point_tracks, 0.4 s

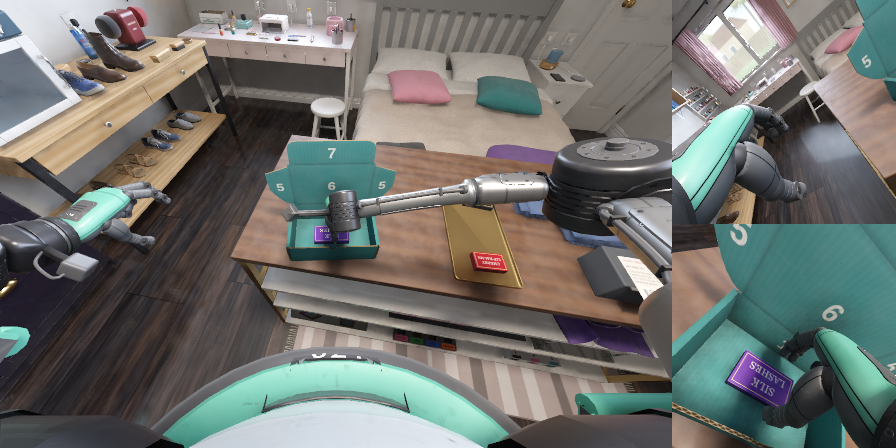R -6 5 613, -1 58 82, -4 -82 57, 70, tips 15 4 124, 24 89 126, 6 89 125, -10 40 66, -21 39 59. L -378 -10 466, 6 19 98, -17 97 -18, 72, tips 15 -3 125, 24 -90 125, 6 -90 125, -10 -40 66, -21 -39 60. Base. Head 0 52. Camera 1376, 2 -59 -81
0: (333.0, 195.3, 0.515)
1: (333.4, 239.1, 0.587)
2: (332.2, 212.0, 0.639)
3: (0.015, 0.004, 0.124)
4: (0.024, 0.089, 0.126)
5: (0.006, 0.089, 0.125)
6: (-0.010, 0.040, 0.066)
7: (-0.021, 0.039, 0.059)
10: (87.1, 201.7, 0.349)
11: (146.3, 239.6, 0.458)
12: (160.0, 197.1, 0.474)
13: (0.015, -0.003, 0.125)
14: (0.024, -0.090, 0.125)
15: (0.006, -0.090, 0.125)
16: (-0.010, -0.040, 0.066)
17: (-0.021, -0.039, 0.060)
base: (0.000, 0.000, 0.000)
head: (-0.001, 0.900)

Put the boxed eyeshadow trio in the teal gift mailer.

0: (343.7, 175.7, 0.462)
1: (342.6, 227.3, 0.532)
2: (340.7, 197.7, 0.587)
3: (0.015, 0.002, 0.125)
4: (0.024, 0.091, 0.126)
5: (0.006, 0.091, 0.125)
10: (86.7, 201.8, 0.349)
11: (146.0, 239.7, 0.458)
12: (159.8, 197.3, 0.474)
